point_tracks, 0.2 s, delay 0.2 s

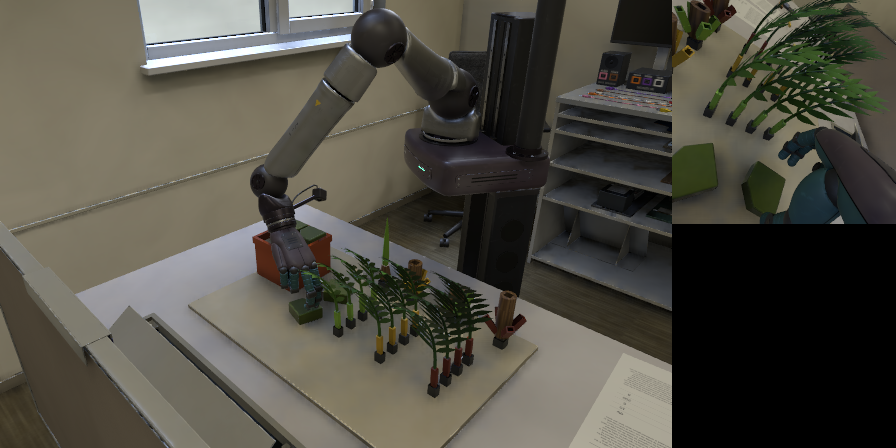R -67 141 1066, 1 89 45, 48 39 -78, 64, tips 15 7 125, 24 86 126, 6 86 126, -10 40 66, -21 39 59. Base. Camera 673, -1 -89 -45
0: (300.2, 240.4, 1.012)
1: (293.7, 282.0, 1.099)
2: (311.4, 302.2, 1.033)
3: (0.015, 0.007, 0.125)
4: (0.024, 0.086, 0.126)
5: (0.006, 0.086, 0.126)
6: (-0.010, 0.040, 0.066)
7: (-0.021, 0.039, 0.059)
base: (0.000, 0.000, 0.000)

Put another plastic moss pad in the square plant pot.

0: (300.4, 249.1, 1.021)
1: (293.8, 289.5, 1.108)
2: (311.6, 310.1, 1.043)
6: (-0.010, 0.040, 0.065)
